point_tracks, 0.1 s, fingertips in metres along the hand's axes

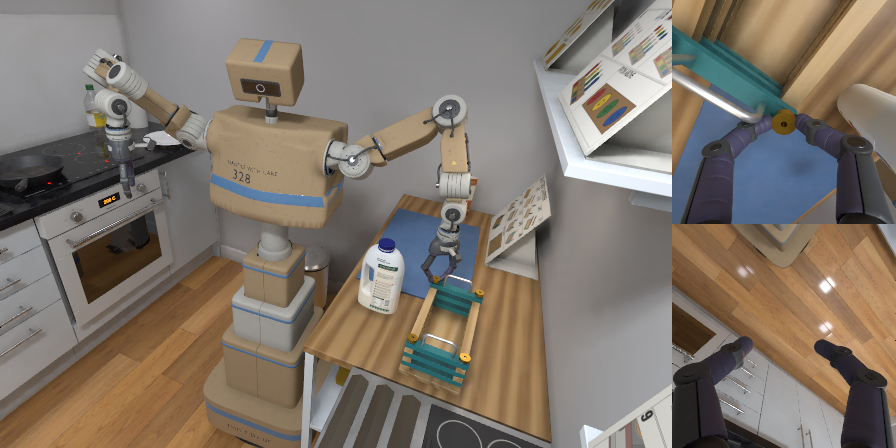R -593 -105 1112, -8 87 49, 32 49 -81, 62, tips 0 -40 146, 0 39 147. L 308 164 1180, -8 86 50, -97 5 -23, 19, tips 0 18 145, 0 -17 146. Base. Camera 837, 7 -86 -50
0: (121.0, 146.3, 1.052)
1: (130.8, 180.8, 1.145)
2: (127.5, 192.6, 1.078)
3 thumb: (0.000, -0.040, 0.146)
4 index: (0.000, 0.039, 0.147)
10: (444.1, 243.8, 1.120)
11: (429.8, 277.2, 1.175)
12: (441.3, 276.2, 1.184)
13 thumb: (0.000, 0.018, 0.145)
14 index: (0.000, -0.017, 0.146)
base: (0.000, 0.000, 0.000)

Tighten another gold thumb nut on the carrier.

0: (121.0, 146.4, 1.052)
1: (130.7, 180.8, 1.145)
2: (127.4, 192.6, 1.078)
10: (444.2, 243.2, 1.120)
11: (432.3, 277.0, 1.175)
12: (439.0, 275.2, 1.185)
13 thumb: (0.000, 0.019, 0.145)
14 index: (0.000, -0.018, 0.146)
